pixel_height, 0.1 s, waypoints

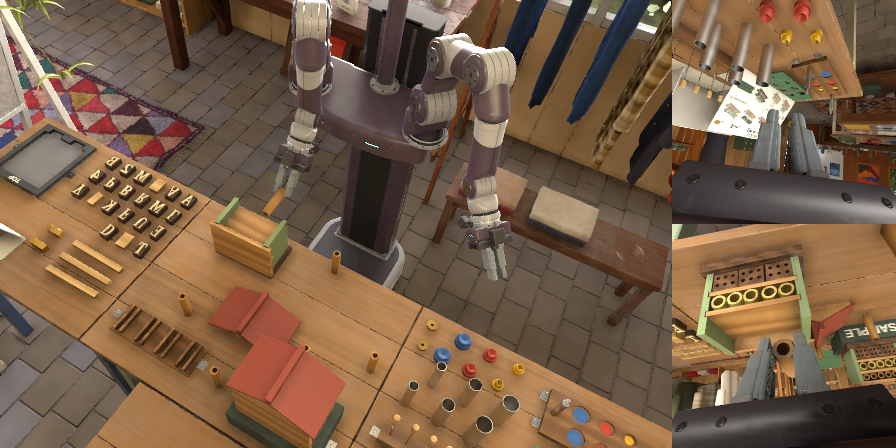R -79 1135 972, -29 79 -54, 89 1 -46, 23. L 461 1071 675, 26 65 -72, 94 -1 33, 14. Base. Camera 1352, 5 80 60, 100 -6 0

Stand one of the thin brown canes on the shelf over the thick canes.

R282195187500500500491 L496273281 B500500500
